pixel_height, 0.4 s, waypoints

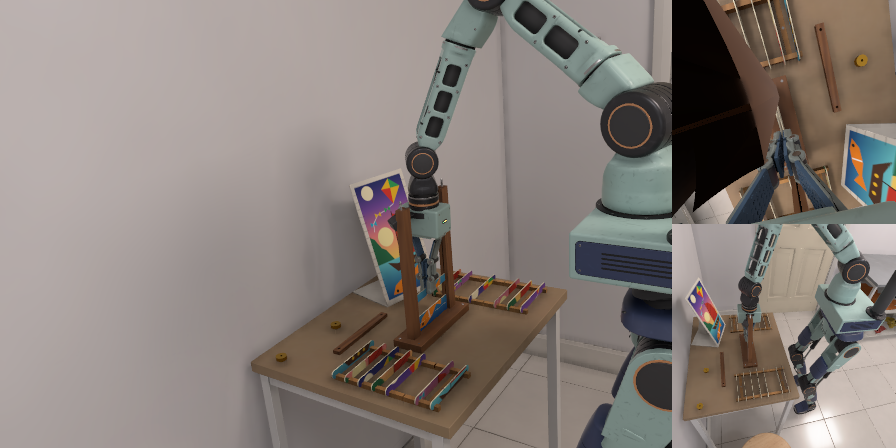R 131 591 1281, -3 100 2, -79 -3 61, 1. Base. Camera 703, -4 32 95, 99 12 0

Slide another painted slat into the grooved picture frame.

R428297078500499500515 B500500500
